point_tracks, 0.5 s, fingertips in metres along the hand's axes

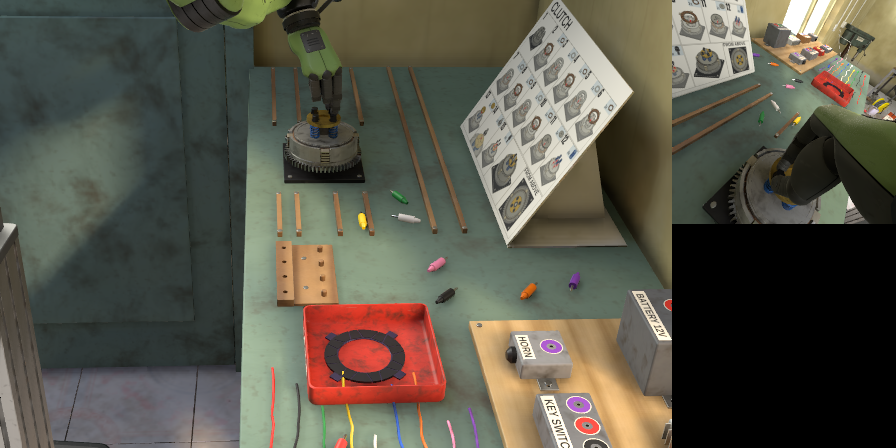R -8 -205 1674, 12 82 55, 32 50 -81, 0, tips 15 37 123, 16 57 125, 6 45 63, -10 43 56. Base. Camera 814, 3 -85 -53
0: (321.6, 41.4, 1.608)
1: (328.6, 103.1, 1.682)
2: (332.2, 107.7, 1.666)
3 thumb: (0.015, 0.037, 0.123)
4 index: (0.016, 0.057, 0.125)
5 middle: (0.006, 0.045, 0.063)
6 ring: (-0.010, 0.043, 0.056)
base: (0.000, 0.000, 0.000)

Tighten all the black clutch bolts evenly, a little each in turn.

0: (328.5, 35.8, 1.603)
1: (327.6, 98.9, 1.676)
2: (335.2, 103.3, 1.661)
3 thumb: (0.015, 0.035, 0.123)
4 index: (0.017, 0.059, 0.125)
